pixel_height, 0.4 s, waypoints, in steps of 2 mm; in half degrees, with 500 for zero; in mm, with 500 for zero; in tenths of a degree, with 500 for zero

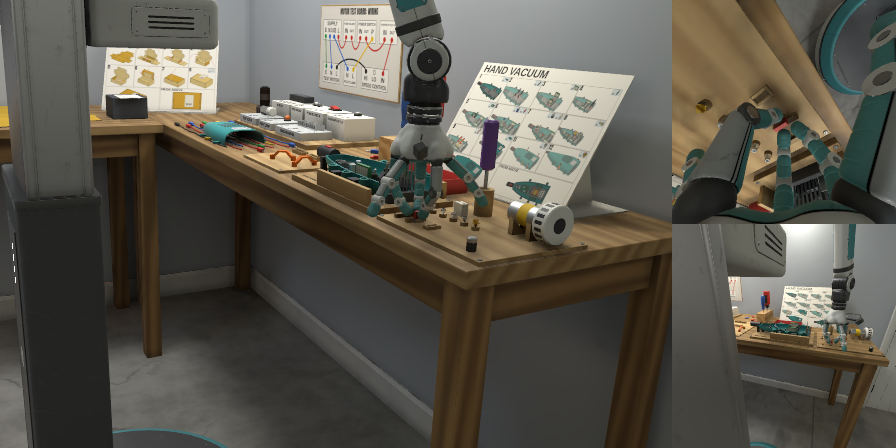R 153 296 1171, 0 100 -1, -46 0 89, 17, tips 0 -16 147, 111 -36 130, 10 14 147, -10 13 146, -111 -36 130. Base. Camera 1179, 1 27 96, 100 -4 0

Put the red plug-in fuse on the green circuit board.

R416208441500500500491t500504500i502499499m497496500r503497500l500500500 B500500500
